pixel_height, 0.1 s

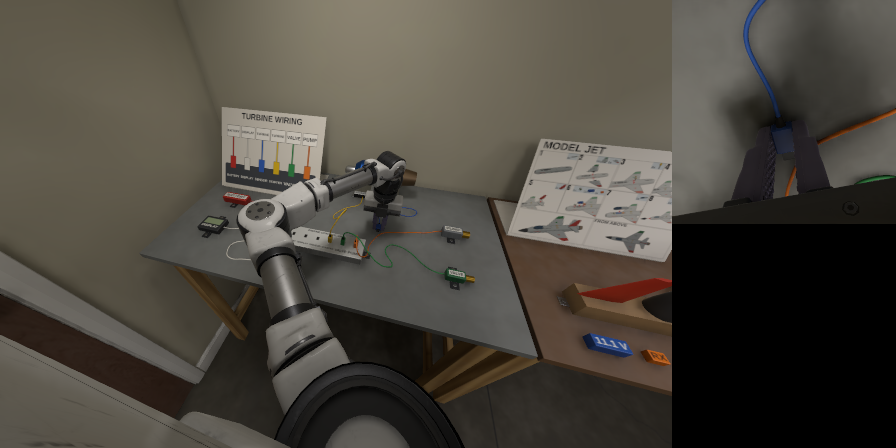R 144 535 534, 0 100 0, 97 0 -25, 16. Camera 550, 0 70 71, 100 0 0

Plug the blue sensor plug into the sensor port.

R378222029500497500484
